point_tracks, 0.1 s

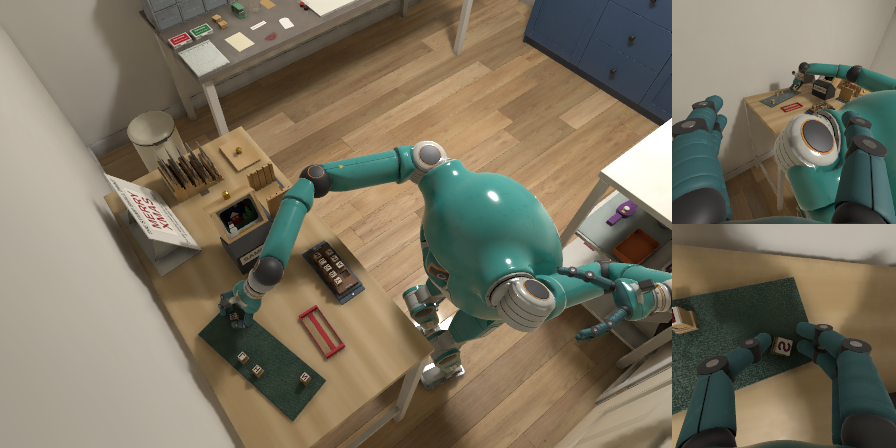R -288 255 1285, -52 59 61, -57 -78 27, 28, tips 0 -23 145, 12 22 146, -12 22 147. L 505 165 989, -99 8 10, -1 -83 56, 126, tips 0 75 145, 12 -74 147, -12 -74 147. Base. Camera 1245, -3 -55 -84
0: (248.4, 293.8, 1.211)
1: (234.9, 322.8, 1.278)
2: (226.1, 308.4, 1.291)
3: (0.000, -0.023, 0.145)
4: (0.012, 0.022, 0.146)
5: (-0.012, 0.022, 0.147)
10: (633.1, 297.7, 0.978)
11: (563.7, 270.6, 1.030)
12: (584.1, 334.2, 0.948)
13: (0.000, 0.075, 0.145)
14: (0.012, -0.074, 0.147)
15: (-0.012, -0.074, 0.147)
base: (0.000, 0.000, 0.000)

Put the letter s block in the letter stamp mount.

0: (248.4, 294.3, 1.212)
1: (233.4, 320.8, 1.281)
2: (227.6, 311.3, 1.289)
3: (0.000, -0.013, 0.145)
4: (0.012, 0.012, 0.146)
5: (-0.012, 0.016, 0.146)
